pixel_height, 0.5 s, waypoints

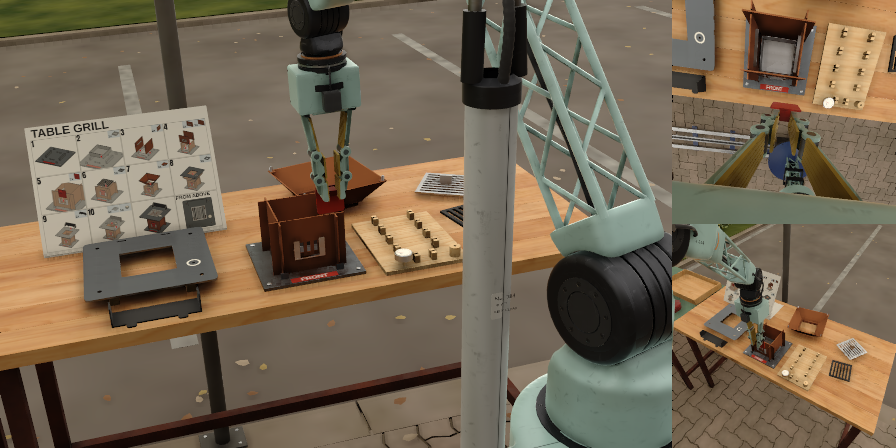R -41 637 1539, 2 100 0, 96 -2 26, 19. Camera 852, -2 42 91, 100 5 0

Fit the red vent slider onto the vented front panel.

R309207156500500502481
